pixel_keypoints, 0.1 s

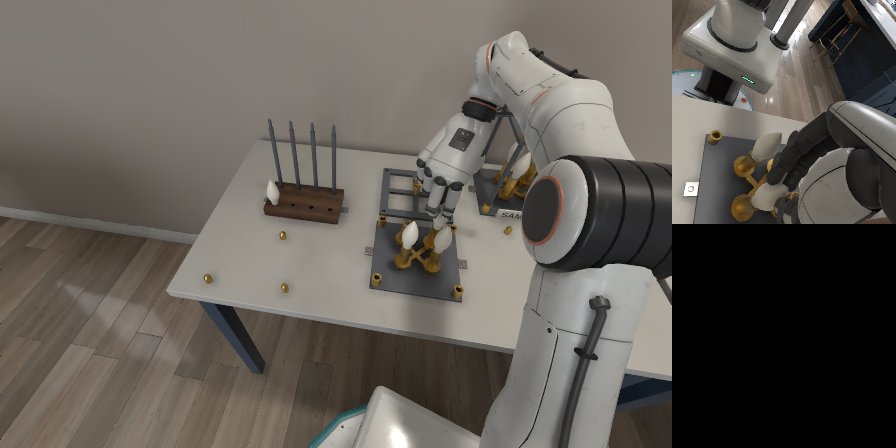R 251 -42 690, 5 61 79, -63 64 -44, 9, tips 10 53 174, 34 80 177, 9 87 178, -15 61 79, -31 60 73. Base. Head 27 49. Camera 1487, 0 -65 -76

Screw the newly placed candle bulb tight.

R626397471614452478606467474t501498500i500502500m500502500r500500500l501500500 B500500500
